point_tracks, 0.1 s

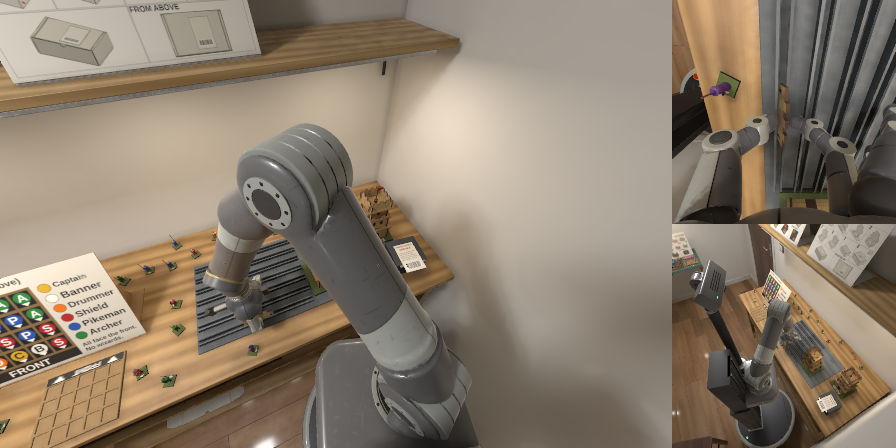R -255 292 773, -1 64 77, -39 -71 59, 14, tips 0 -20 176, 30 124 157, 0 17 178, -30 125 157. Base. Camera 1646, 0 -64 -77
0: (245.4, 299.0, 0.681)
1: (257.0, 318.9, 0.763)
2: (254.9, 308.9, 0.783)
3: (0.000, -0.020, 0.176)
4: (0.030, 0.124, 0.157)
5: (0.000, 0.017, 0.178)
6: (-0.030, 0.125, 0.157)
base: (0.000, 0.000, 0.000)

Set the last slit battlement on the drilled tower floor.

0: (245.4, 300.0, 0.679)
1: (256.7, 318.5, 0.763)
2: (255.2, 311.1, 0.778)
3: (0.000, -0.015, 0.176)
5: (0.000, 0.014, 0.178)
